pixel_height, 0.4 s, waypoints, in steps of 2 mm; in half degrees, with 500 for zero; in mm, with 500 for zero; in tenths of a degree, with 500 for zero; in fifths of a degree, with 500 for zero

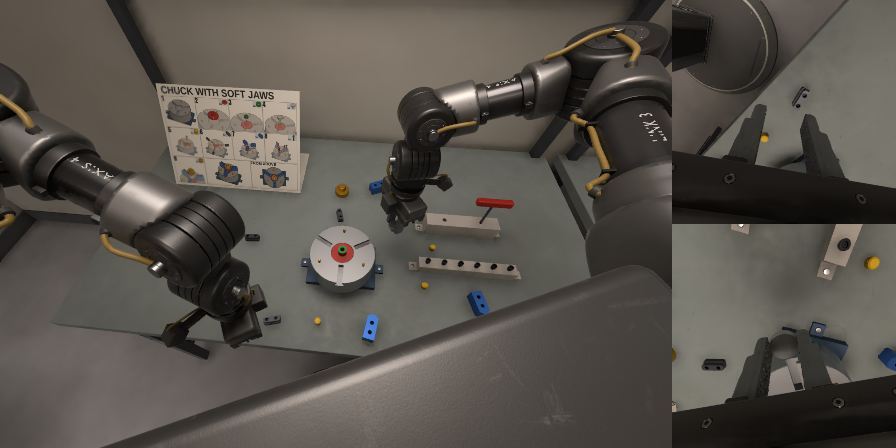R 145 559 385, 0 100 0, 38 0 -92, 26. L -162 538 141, -1 100 0, -42 0 91, 36. Base. Head -17 56. Camera 1510, 0 82 57, 100 0 0

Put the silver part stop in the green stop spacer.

R355232486499500499474 L250321486500500500500 B500500500 E504500
